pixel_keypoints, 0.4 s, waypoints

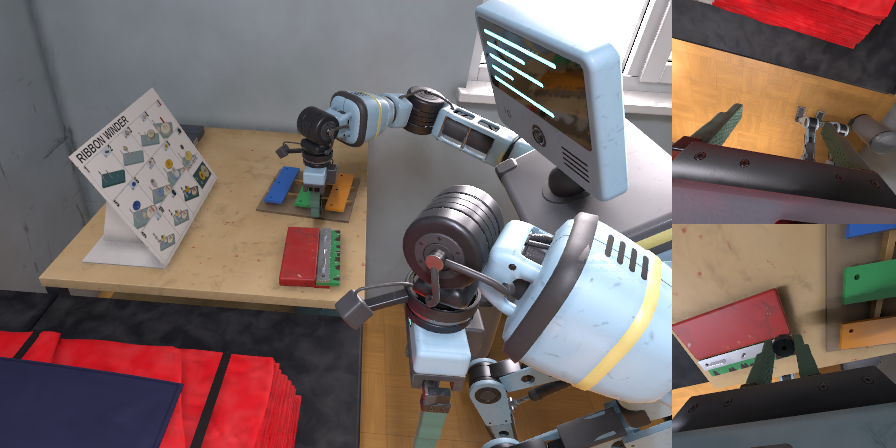R -48 -38 1154, -4 83 55, 10 -55 83, 28. L 92 183 529, -5 83 56, 6 -55 83, 110. Base. Camera 698, 4 -83 -56

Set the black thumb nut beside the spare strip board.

R474403544470470553476466530 L600628500 B500500500
